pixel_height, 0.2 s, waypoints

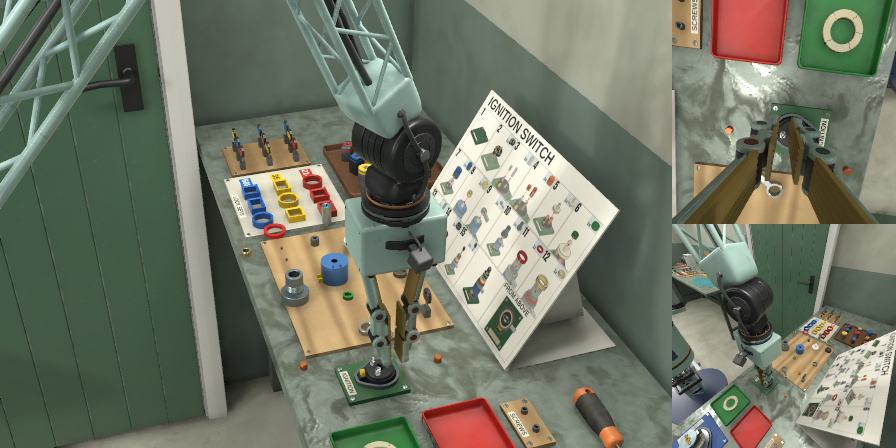R 69 865 987, 1 100 0, -96 1 -27, 14. Base. Camera 938, -1 55 83, 100 2 0

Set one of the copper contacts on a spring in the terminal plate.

R421333072499501501510 B500500500
